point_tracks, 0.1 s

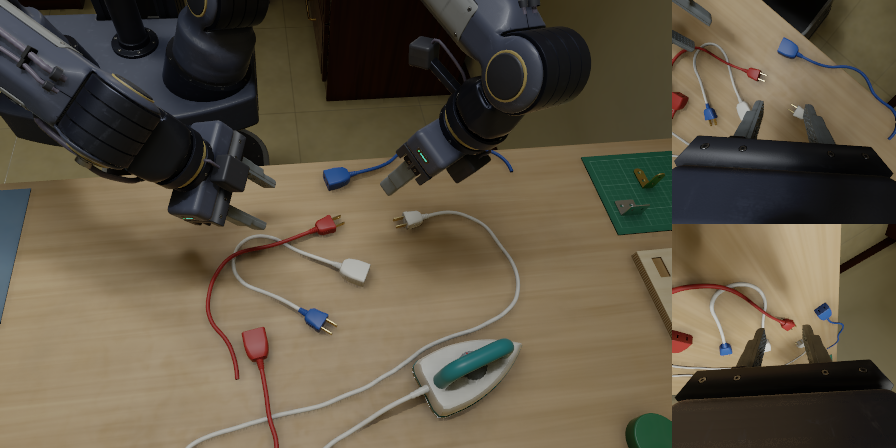R -99 -28 634, 49 30 82, 19 -95 24, 47. L 91 -63 618, -37 31 87, 73 -48 48, 52. Camera 1400, 5 -51 -86
0: (191.4, 164.8, 0.536)
1: (253.0, 225.9, 0.626)
2: (264.5, 177.3, 0.642)
10: (462.8, 127.4, 0.513)
11: (424.4, 161.2, 0.635)
12: (387.0, 185.8, 0.601)

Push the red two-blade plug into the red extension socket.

0: (215.1, 168.6, 0.537)
1: (275.3, 228.1, 0.626)
2: (275.1, 180.9, 0.650)
10: (450.4, 140.4, 0.505)
11: (425.1, 173.0, 0.629)
12: (380.4, 193.3, 0.601)
